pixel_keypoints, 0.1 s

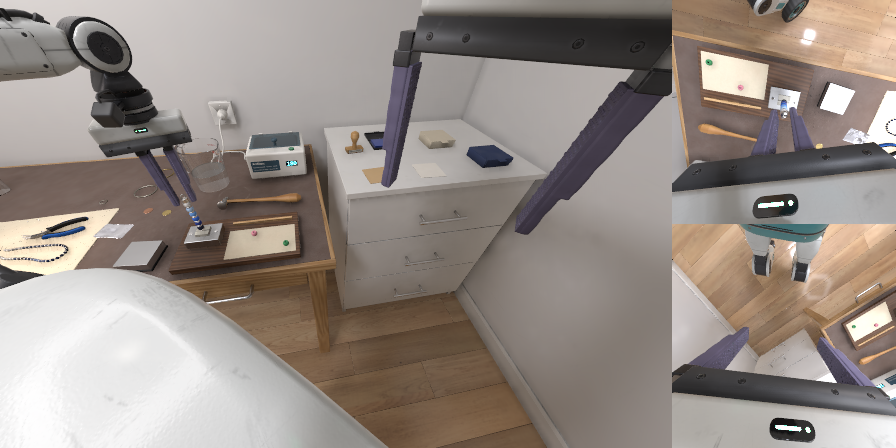R 123 -33 238, 0 72 69, -83 -39 40, 128. L -334 -59 489, 0 72 69, -87 33 -35, 22. Camera 450, 0 -72 -69

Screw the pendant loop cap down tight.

R675242500 L317379500338465490357451509
